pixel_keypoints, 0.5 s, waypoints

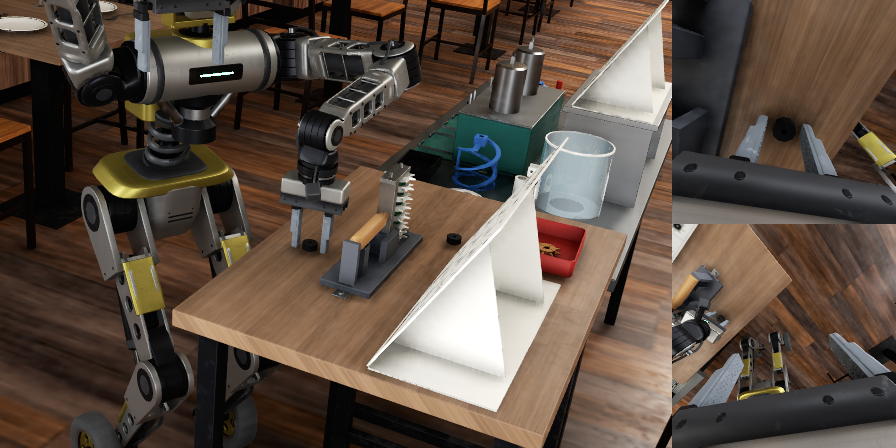R -224 -240 1351, -10 90 42, -80 19 -58, 110. L -45 32 1638, -10 90 42, -95 -21 22, 42. Base. Camera 741, 10 -90 -42

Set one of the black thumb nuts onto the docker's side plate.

L481420496465511494483516498 B500500500
